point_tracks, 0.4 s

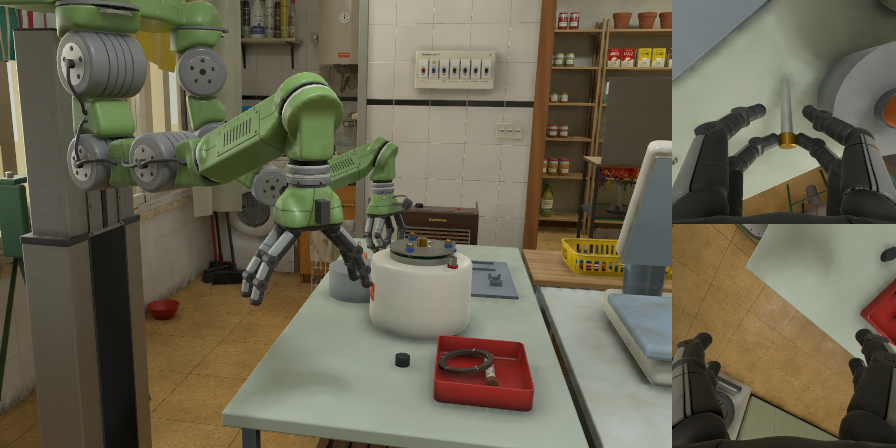R -39 91 869, -1 98 21, 88 -9 46, 126, tips 19 -85 140, 18 85 140, -18 85 140, -18 -85 140. L 134 65 1645, 5 99 16, -70 15 -70, 40, tips 18 28 147, 18 -28 147, -18 -12 143, -18 21 145. Base. Camera 503, 1 -98 -21
0: (307.6, 204.3, 0.843)
1: (259.3, 294.6, 0.835)
2: (352.2, 280.3, 0.902)
3: (0.019, -0.085, 0.140)
4: (0.018, 0.085, 0.140)
5: (-0.018, 0.085, 0.140)
6: (-0.018, -0.085, 0.140)
10: (382.7, 202.9, 1.626)
11: (377.4, 248.9, 1.624)
12: (391.5, 245.0, 1.666)
13: (0.018, 0.028, 0.147)
14: (0.018, -0.028, 0.147)
15: (-0.018, -0.012, 0.143)
16: (-0.018, 0.021, 0.145)
base: (0.000, 0.000, 0.000)

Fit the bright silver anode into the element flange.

0: (307.3, 204.3, 0.843)
1: (259.1, 294.5, 0.835)
2: (351.9, 280.2, 0.902)
10: (390.1, 189.8, 1.602)
11: (381.5, 236.0, 1.607)
12: (395.8, 232.4, 1.649)
13: (0.018, 0.027, 0.147)
15: (-0.018, -0.006, 0.140)
16: (-0.018, 0.014, 0.143)
